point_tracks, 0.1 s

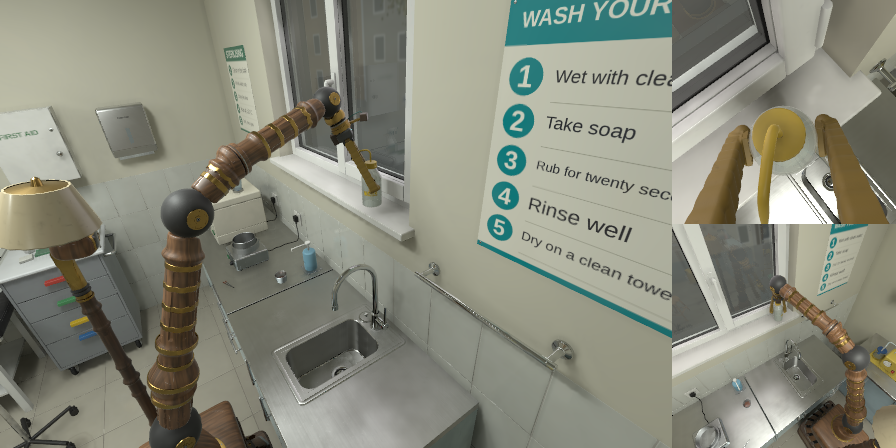R 130 -152 1200, 50 76 41, 1 47 -88, 77. Camera 1083, -8 -88 -47
0: (355.0, 153.4, 1.151)
1: (369.3, 176.6, 1.243)
2: (372.3, 186.3, 1.157)

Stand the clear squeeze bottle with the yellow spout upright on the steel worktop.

0: (354.7, 152.9, 1.148)
1: (369.1, 176.4, 1.240)
2: (371.9, 185.7, 1.157)
